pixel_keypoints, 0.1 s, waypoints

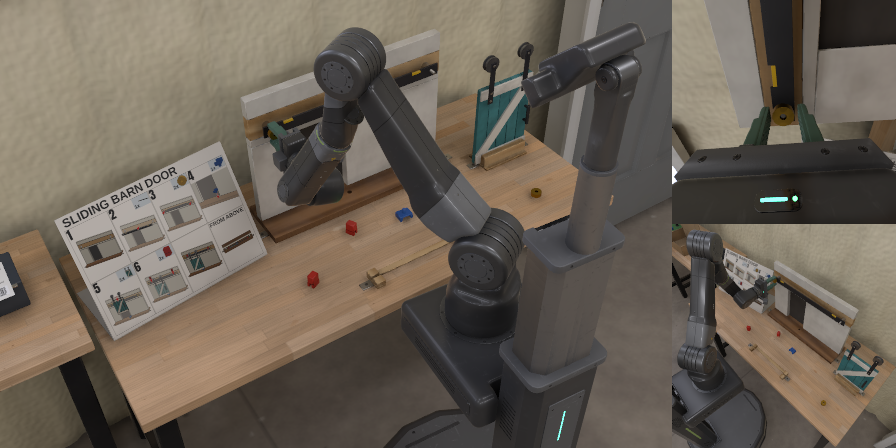R -141 -205 1913, -51 -56 66, 7 73 68, 35. Base. Camera 1430, -4 -74 -67

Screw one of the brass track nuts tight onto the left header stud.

R463405500434359502443373498 B500501500
